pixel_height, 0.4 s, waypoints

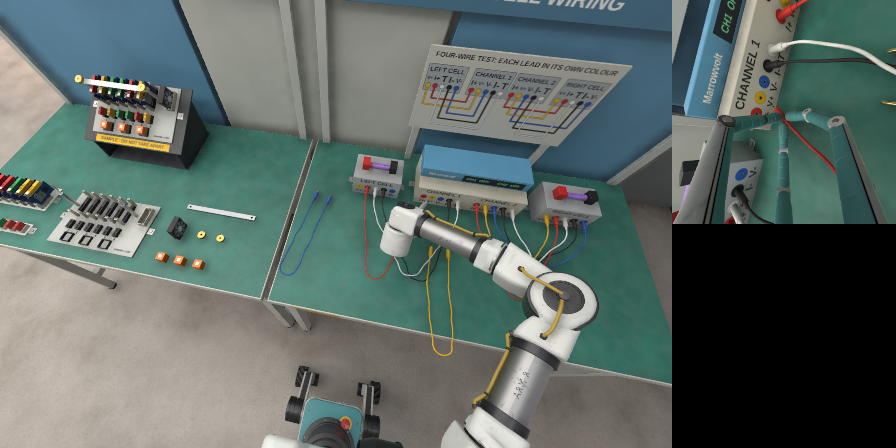R 300 862 516, 48 59 65, -35 81 -47, 6, tips 0 -9 198, 9 4 199, -9 4 199. Base. Camera 890, 0 88 48, 100 0 0

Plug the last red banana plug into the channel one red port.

R422210040500500500497t500500500i498500499m502499499
